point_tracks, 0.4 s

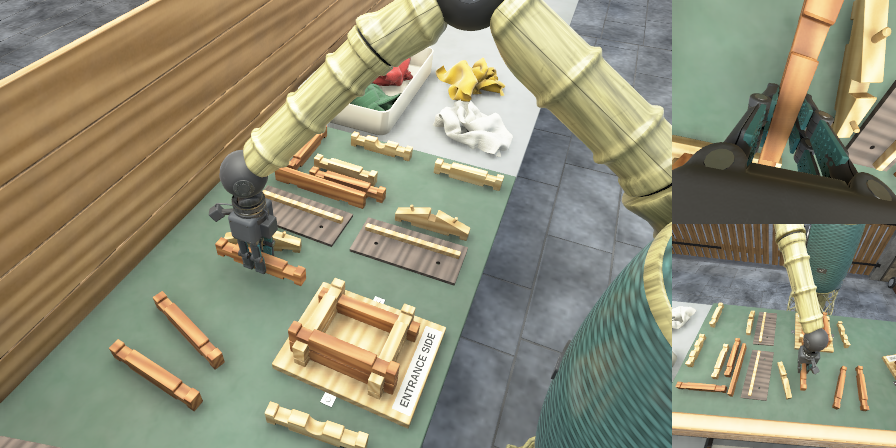R -165 72 1085, 1 71 71, 43 -64 64, 23. Base. Camera 880, -1 -71 -70
0: (250.6, 216.6, 1.000)
1: (252.3, 264.0, 1.071)
2: (263.0, 250.1, 1.099)
base: (0.000, 0.000, 0.000)

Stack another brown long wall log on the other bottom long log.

0: (278.8, 204.6, 0.932)
1: (281.7, 252.0, 1.010)
2: (286.6, 245.3, 1.023)
